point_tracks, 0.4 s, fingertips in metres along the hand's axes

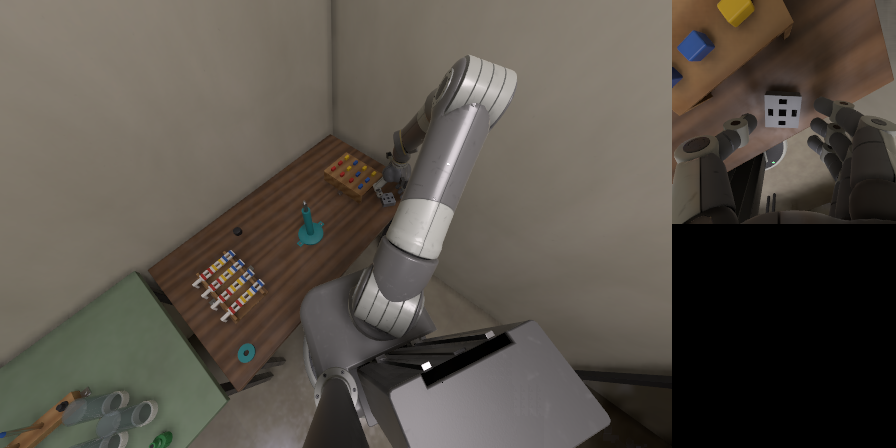R 245 -143 1008, 2 51 86, 98 -18 9, 73, tips 0 -49 175, 30 47 178, 0 47 178, -30 47 178. Base. Camera 868, 0 -50 -86
0: (395.2, 172.7, 0.905)
1: (379.5, 193.1, 1.004)
2: (399.4, 189.6, 1.012)
3 thumb: (0.000, -0.049, 0.175)
4 index: (0.030, 0.047, 0.178)
5 middle: (0.000, 0.047, 0.178)
6 ring: (-0.030, 0.047, 0.178)
base: (0.000, 0.000, 0.000)

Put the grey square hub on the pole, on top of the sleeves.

0: (394.6, 172.7, 0.904)
1: (378.9, 193.1, 1.004)
2: (398.9, 189.5, 1.012)
3 thumb: (0.000, -0.050, 0.175)
4 index: (0.030, 0.048, 0.178)
5 middle: (0.000, 0.048, 0.178)
6 ring: (-0.030, 0.048, 0.178)
